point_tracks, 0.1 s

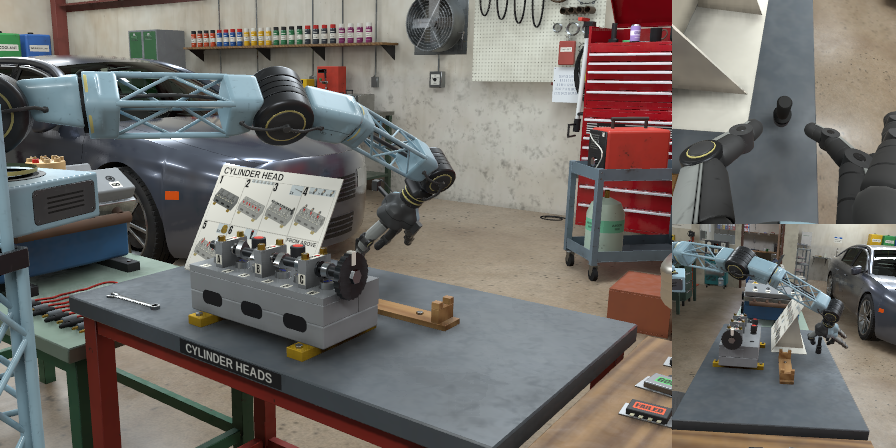R 91 58 1829, -49 66 57, 61 -21 76, 57, tips 0 -41 176, 30 125 157, 0 39 178, -30 125 157. Camera 524, 0 -98 -21
0: (396.2, 214.3, 1.760)
1: (361.9, 249.2, 1.800)
2: (379.2, 242.3, 1.858)
3: (0.000, -0.041, 0.176)
4: (0.030, 0.125, 0.157)
5: (0.000, 0.039, 0.178)
6: (-0.030, 0.125, 0.157)

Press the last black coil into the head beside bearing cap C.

0: (396.1, 215.6, 1.761)
1: (361.9, 250.5, 1.800)
2: (379.3, 243.5, 1.859)
5: (0.000, 0.038, 0.178)
